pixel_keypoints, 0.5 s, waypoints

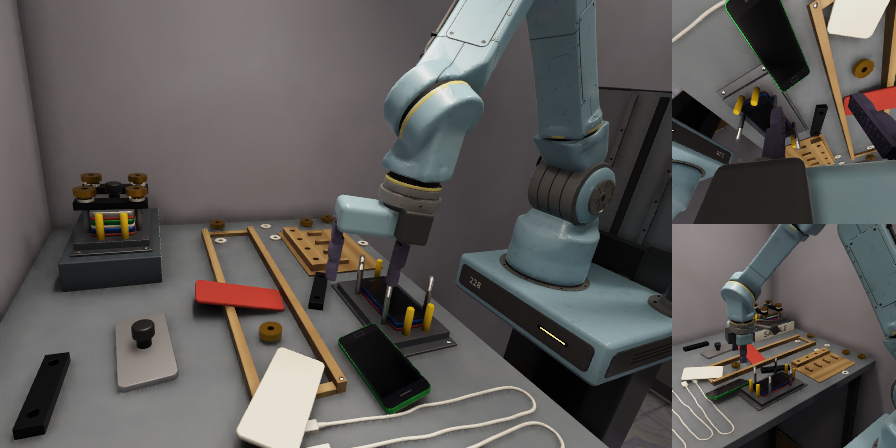R 64 61 470, -19 92 33, -97 -13 -20, 64. Camera 318, 11 -93 -34

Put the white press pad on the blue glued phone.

R531571255535748264451702313
